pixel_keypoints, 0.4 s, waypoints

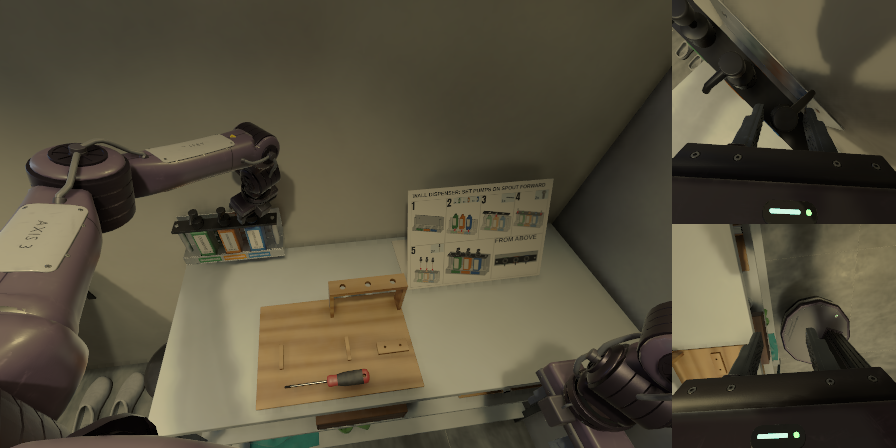R 342 318 494, 5 67 74, 11 73 -67, 50. L -233 -27 831, -35 37 86, 67 -55 51, 46. Base. Head 16 47. Camera 810, 0 -68 -73

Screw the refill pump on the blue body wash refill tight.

R751766500697757499723832498 L424447513418475496409492502 B500500500
